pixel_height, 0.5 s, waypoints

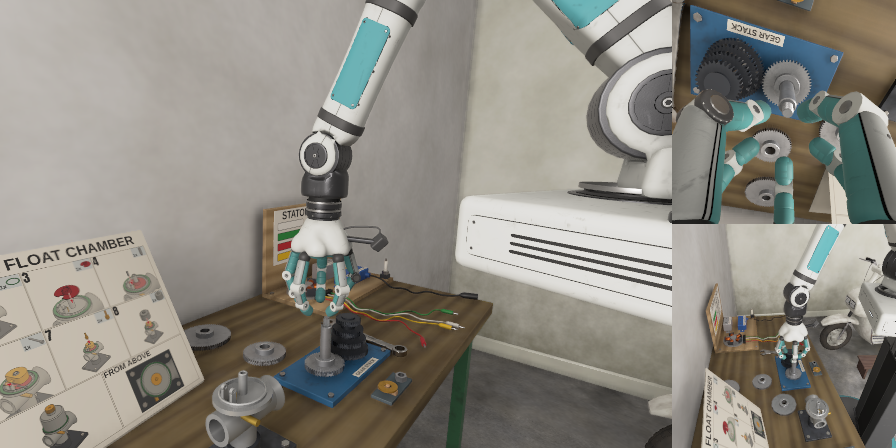R -17 261 666, -1 100 1, -95 0 -32, 48, tips 0 -32 146, 30 -10 146, 19 26 146, -19 26 146, -30 -10 146. Base. Camera 400, 1 18 98, 100 -4 0

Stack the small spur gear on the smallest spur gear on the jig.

R270300114498498499499t500500500i500500500m500499500r499501500l501500500 B500500500
